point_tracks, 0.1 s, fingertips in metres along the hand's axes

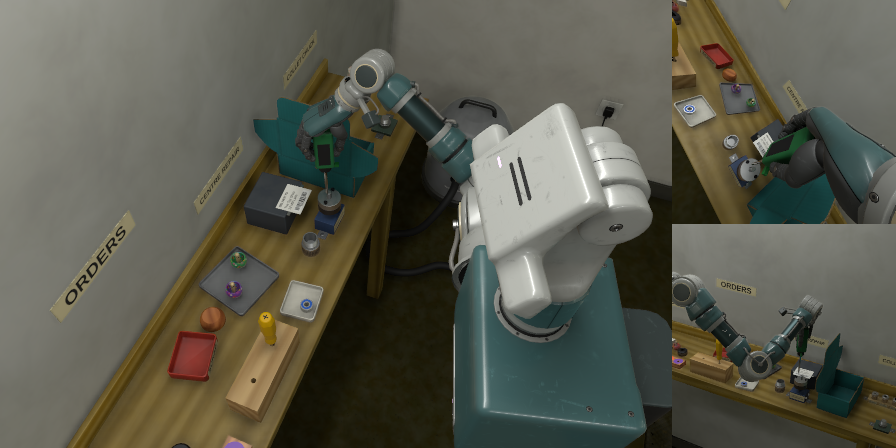R -26 -152 1241, 3 58 82, -99 12 -5, 35, tips 15 21 124, 21 72 125, 4 72 125, -13 71 122, -28 69 109. Base. Camera 1185, 0 -59 -81
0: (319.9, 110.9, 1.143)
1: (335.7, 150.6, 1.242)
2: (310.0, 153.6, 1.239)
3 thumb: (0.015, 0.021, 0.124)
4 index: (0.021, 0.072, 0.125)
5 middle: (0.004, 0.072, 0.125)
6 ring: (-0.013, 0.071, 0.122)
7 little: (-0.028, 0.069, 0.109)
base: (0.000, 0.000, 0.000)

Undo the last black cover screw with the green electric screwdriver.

0: (319.9, 110.8, 1.142)
1: (332.4, 150.9, 1.241)
2: (313.6, 153.2, 1.239)
3 thumb: (0.019, 0.064, 0.106)
4 index: (0.021, 0.047, 0.116)
5 middle: (0.005, 0.056, 0.119)
6 ring: (-0.012, 0.065, 0.120)
7 little: (-0.028, 0.068, 0.109)
